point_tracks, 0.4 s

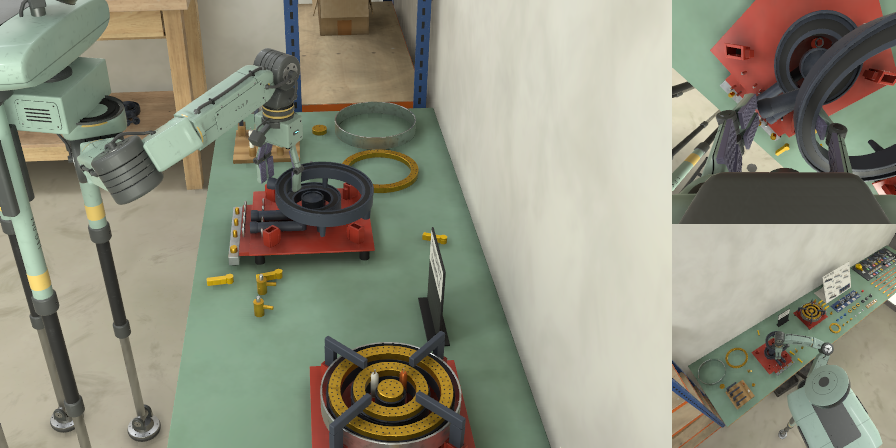R -116 -97 1692, -1 82 57, 83 32 -45, 67. Base. Camera 1005, -1 -83 -56
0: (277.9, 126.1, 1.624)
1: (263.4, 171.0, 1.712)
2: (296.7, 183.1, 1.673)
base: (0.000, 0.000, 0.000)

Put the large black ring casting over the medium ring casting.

0: (258.9, 118.9, 1.668)
1: (246.3, 166.8, 1.745)
2: (279.8, 171.9, 1.724)
